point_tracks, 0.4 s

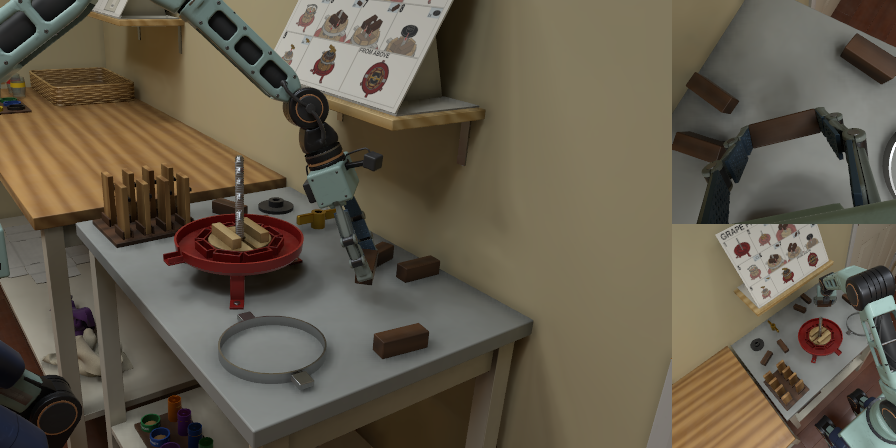R 52 60 1136, 36 89 29, -16 36 -92, 83. Base. Camera 550, 5 -93 -37
0: (339.9, 195.7, 1.102)
1: (367.9, 246.1, 1.184)
2: (361.1, 270.3, 1.089)
base: (0.000, 0.000, 0.000)

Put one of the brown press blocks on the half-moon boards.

0: (302.8, 158.5, 1.108)
1: (335.3, 216.9, 1.169)
2: (311.6, 233.2, 1.092)
